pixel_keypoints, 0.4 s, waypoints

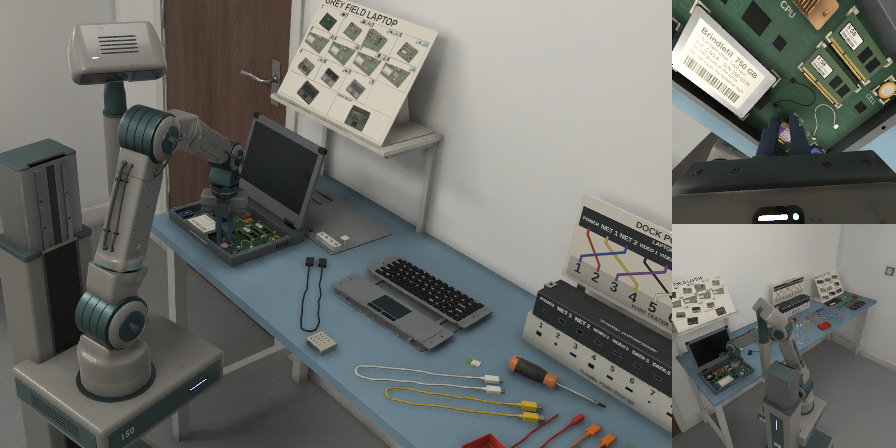R -282 29 1934, -8 87 49, 100 8 2, 14. Base. Camera 1013, 8 -87 -48

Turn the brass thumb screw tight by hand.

R389454500384520494394513505 B500500500
